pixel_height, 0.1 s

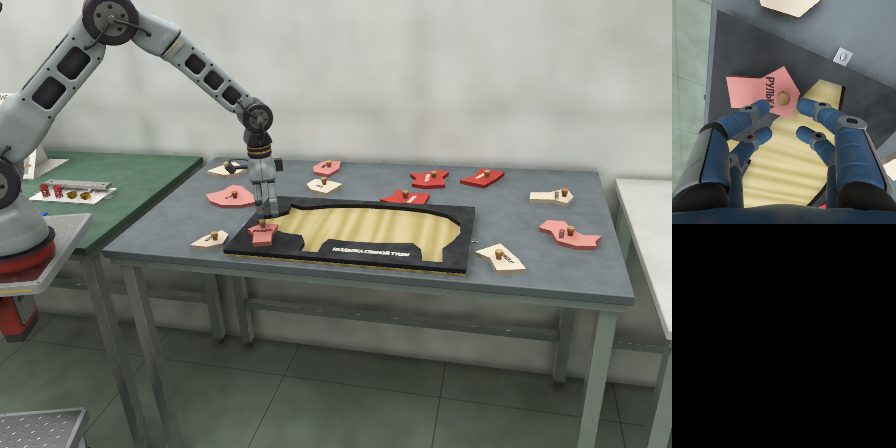R -220 655 1404, 1 100 0, -12 0 99, 29, tips 18 -22 146, 18 22 147, -18 22 147, -18 -23 147. Base. Camera 739, -3 45 89, 100 6 0

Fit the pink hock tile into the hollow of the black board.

R267209081500500500499i500500500m500500500r500500500 B500500500
